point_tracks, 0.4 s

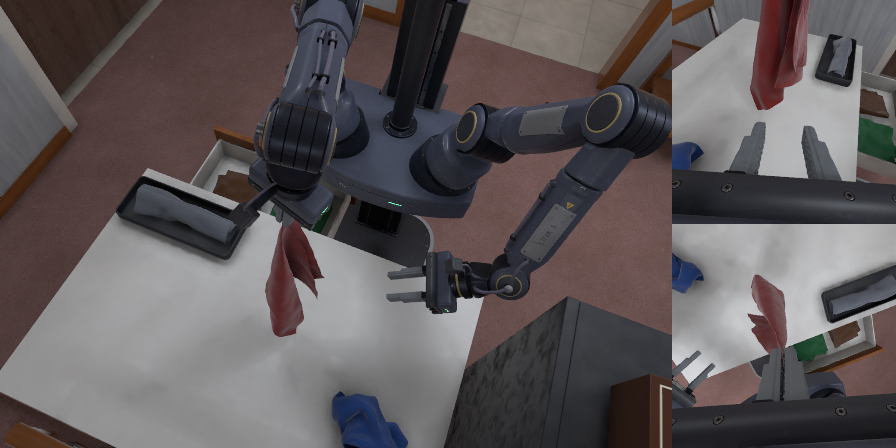R -78 -11 739, -17 38 91, -79 -60 10, 2. L 117 126 963, -89 14 44, 10 -88 47, 36. Base. Camera 1940, 5 -47 -88
0: (290.9, 179.9, 0.630)
1: (289.8, 220.0, 0.738)
2: (278.8, 211.5, 0.740)
10: (452.4, 280.1, 0.910)
11: (393.6, 272.5, 0.976)
12: (392.6, 298.7, 0.950)
base: (0.000, 0.000, 0.000)

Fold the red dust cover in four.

0: (290.1, 179.4, 0.628)
1: (289.4, 220.2, 0.736)
2: (277.6, 214.1, 0.736)
10: (442.6, 282.3, 0.920)
11: (384.5, 272.2, 0.983)
12: (382.5, 298.3, 0.956)
